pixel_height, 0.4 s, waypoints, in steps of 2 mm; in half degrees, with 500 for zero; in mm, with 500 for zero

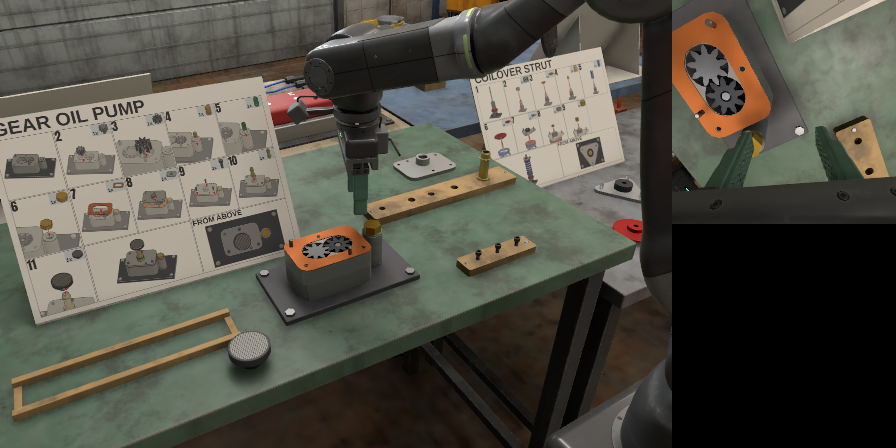R 21 446 780, -1 100 2, -11 -2 99, 60. Camera 1401, -1 54 84, 100 3 0

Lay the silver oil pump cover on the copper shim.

R380169476504555502490
